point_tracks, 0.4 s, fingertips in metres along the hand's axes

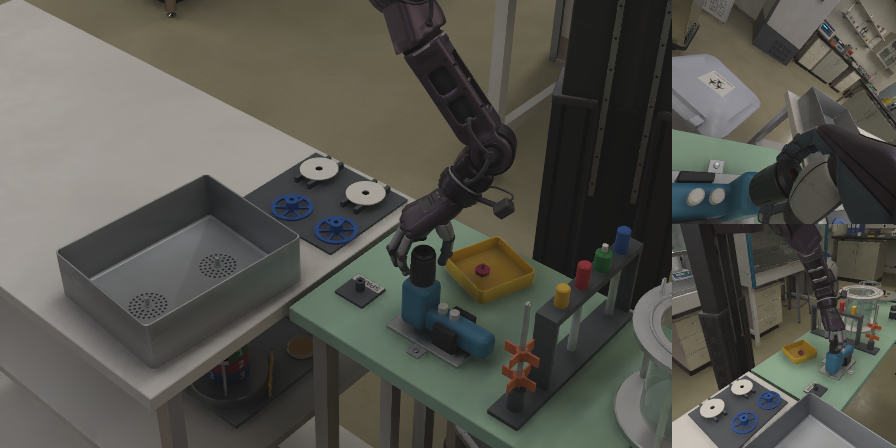R 127 56 1628, 1 78 62, -97 15 -18, 44, tips 12 11 104, 20 67 105, 5 68 105, -8 34 52, -18 34 47. Base. Camera 1164, -1 -79 -61
0: (425.5, 195.7, 1.553)
1: (443.3, 258.2, 1.634)
2: (401.2, 265.1, 1.622)
3 thumb: (0.012, 0.011, 0.104)
4 index: (0.020, 0.067, 0.105)
5 middle: (0.005, 0.068, 0.105)
6 ring: (-0.008, 0.034, 0.052)
7 little: (-0.018, 0.034, 0.047)
base: (0.000, 0.000, 0.000)

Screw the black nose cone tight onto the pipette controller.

0: (425.5, 194.9, 1.553)
1: (429.3, 248.7, 1.650)
2: (414.6, 274.7, 1.604)
3 thumb: (0.012, 0.010, 0.104)
6 ring: (-0.008, 0.034, 0.055)
7 little: (-0.017, 0.033, 0.050)
